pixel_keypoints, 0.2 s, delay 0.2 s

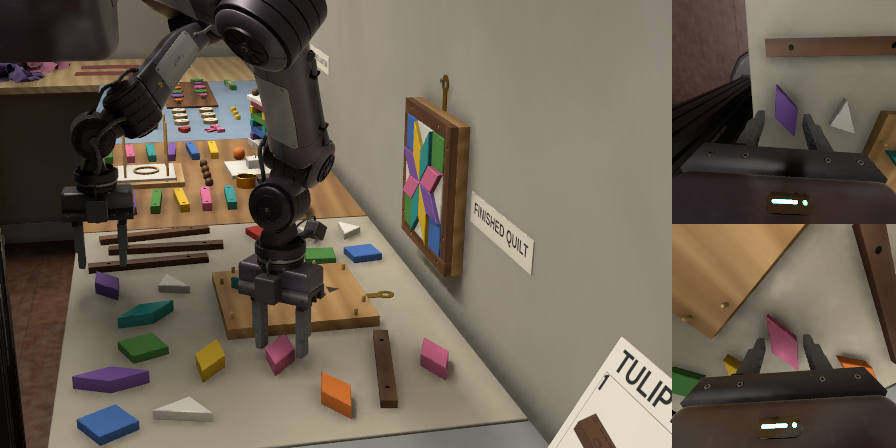R -76 168 1299, -1 95 32, 89 15 -43, 54. L -384 58 1522, 0 95 31, 98 -5 17, 54. Base. Camera 600, 1 -95 -32

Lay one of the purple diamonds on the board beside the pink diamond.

R444567502430679498462690506 L262447500 B500500500
